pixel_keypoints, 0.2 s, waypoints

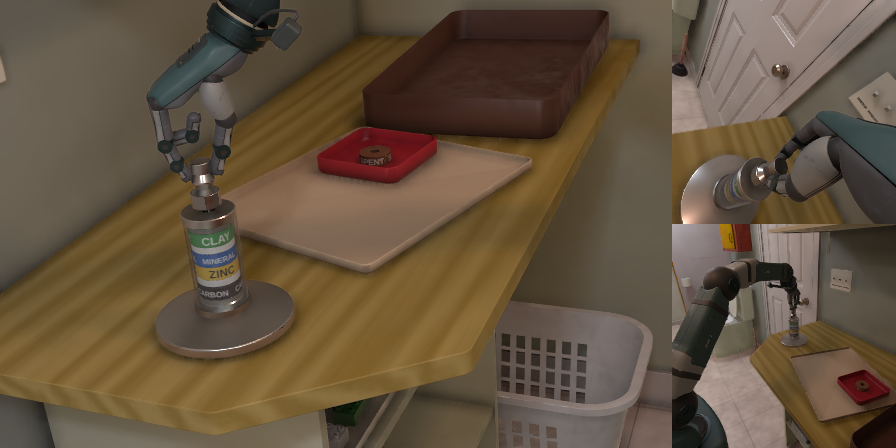R -144 -60 1059, 10 90 42, -99 14 -7, 8, tips 13 29 124, 17 60 126, 7 44 70. Base. Camera 565, -10 -90 -42

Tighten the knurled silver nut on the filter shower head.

R344245500372410499353413500t504498500i498502500m500500500 B500500500
